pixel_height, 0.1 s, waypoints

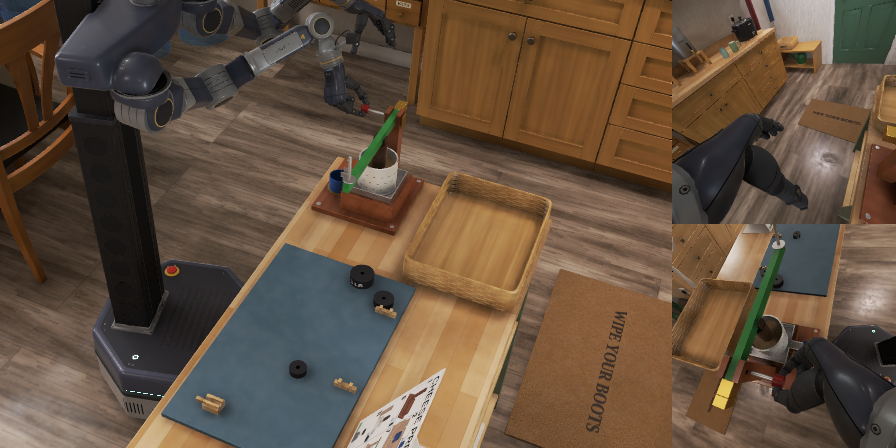R 107 1224 1782, 71 69 13, -35 50 -79, 8, tips 15 30 124, 15 60 126, 7 45 63, -10 43 56, -22 42 51. L 136 1158 1984, 13 95 -30, -90 -1 -43, 96, tips 15 12 123, 21 -106 124, 4 -106 125, -13 -107 122, -28 -104 102. Base. Camera 1450, 2 68 74, 100 -3 0

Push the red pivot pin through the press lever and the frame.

R364108226500499498492t501508498i502490497m500500500r500500500l500500500 L372045292500501500500 B500501500
